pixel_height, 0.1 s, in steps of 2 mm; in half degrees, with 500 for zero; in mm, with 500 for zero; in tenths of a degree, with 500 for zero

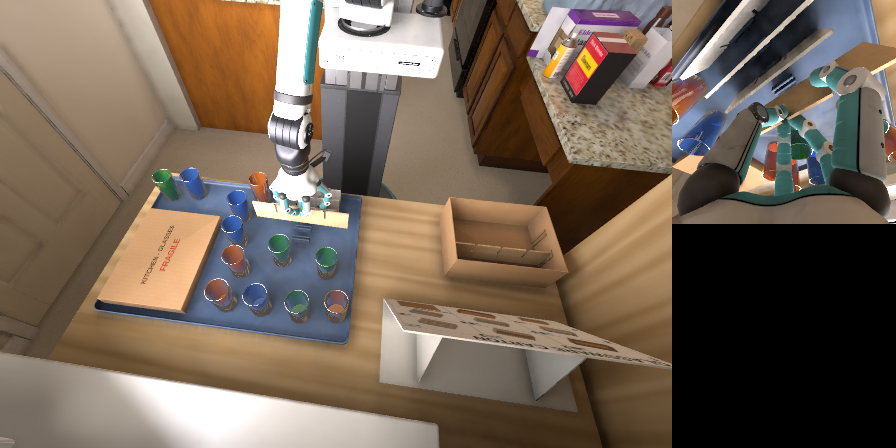R -81 637 481, 0 100 0, -13 0 -99, 4, tips 0 -6 146, 55 -18 147, 7 10 145, -7 10 145, -54 -18 147. Base. Camera 1552, 1 83 56, 100 -2 0

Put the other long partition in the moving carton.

R302196481501497499496t500508495i499500500m497495497r503495497l500500500 B500500500
